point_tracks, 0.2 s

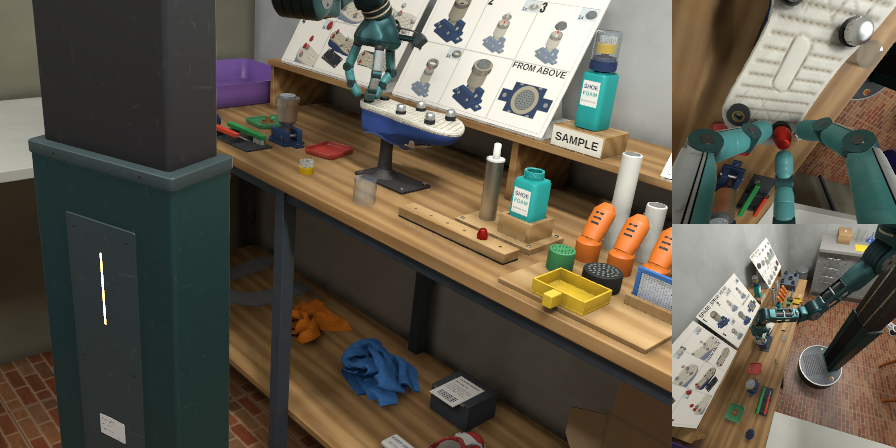R 67 -276 1534, -16 94 30, -78 6 -62, 27, tips 0 -22 152, 19 11 152, -19 11 152. Base. Camera 504, 6 -92 -38
0: (377.3, 31.9, 1.499)
1: (375.6, 91.2, 1.549)
2: (358.4, 90.1, 1.520)
3: (0.000, -0.022, 0.152)
4: (0.019, 0.011, 0.152)
5: (-0.019, 0.011, 0.152)
base: (0.000, 0.000, 0.000)

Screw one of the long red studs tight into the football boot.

0: (376.7, 32.1, 1.503)
1: (374.3, 90.8, 1.556)
2: (362.3, 91.3, 1.517)
5: (-0.018, 0.011, 0.152)
base: (0.000, 0.000, 0.001)
